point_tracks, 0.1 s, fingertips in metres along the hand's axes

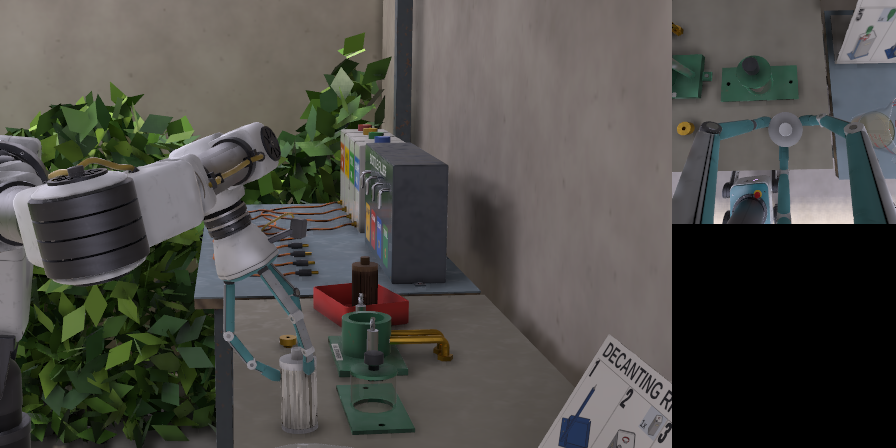R -55 190 1381, 40 89 20, -39 36 -85, 46, tips 0 -28 199, 27 16 199, -25 14 199. Camera 1377, 0 -98 -18
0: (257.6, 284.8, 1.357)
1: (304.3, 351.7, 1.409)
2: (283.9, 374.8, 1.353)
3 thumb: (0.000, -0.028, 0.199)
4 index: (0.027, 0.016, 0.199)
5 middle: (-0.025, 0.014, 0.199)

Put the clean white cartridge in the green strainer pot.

0: (257.6, 280.5, 1.356)
1: (302.0, 350.0, 1.401)
2: (286.4, 367.9, 1.358)
3 thumb: (0.000, -0.017, 0.197)
4 index: (0.011, 0.007, 0.195)
5 middle: (-0.010, 0.006, 0.195)
